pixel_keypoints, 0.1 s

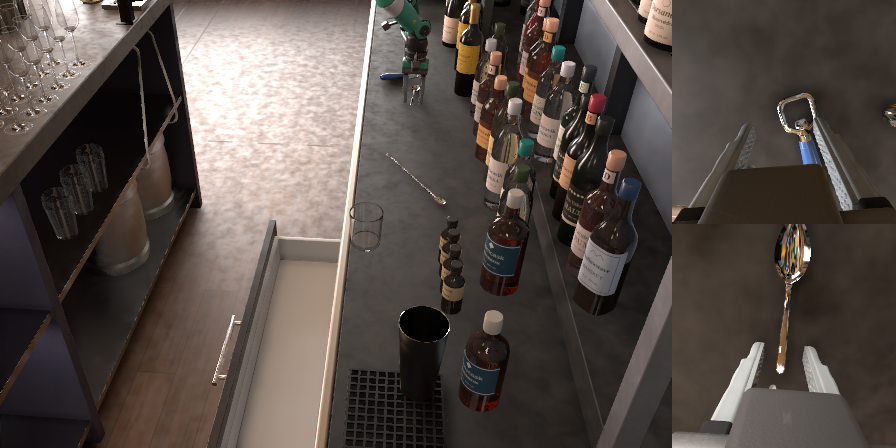R 253 -409 2195, 0 80 60, 98 13 -17, 40. L 256 -555 2359, 4 81 58, 13 57 -81, 60. Base. Camera 1880, 0 -80 -60

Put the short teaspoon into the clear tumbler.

R578263500564312500585316500 L567209496572265493568254495 B500500500
